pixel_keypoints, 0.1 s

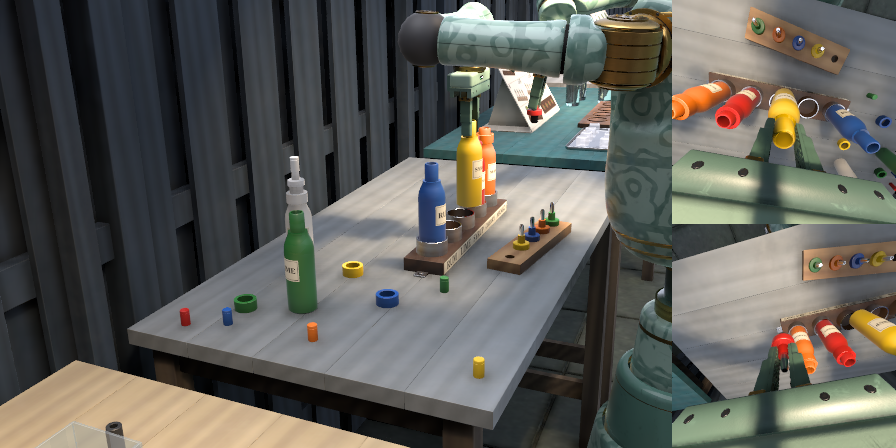R 450 -274 1740, -12 91 40, -47 30 -83, 13. L 280 -200 1607, 5 94 33, -49 31 -81, 27. Base. Camera 593, -5 -95 -32

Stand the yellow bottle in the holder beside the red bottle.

R709234505699311502696314508 L623274510621362513626356508 B500500500
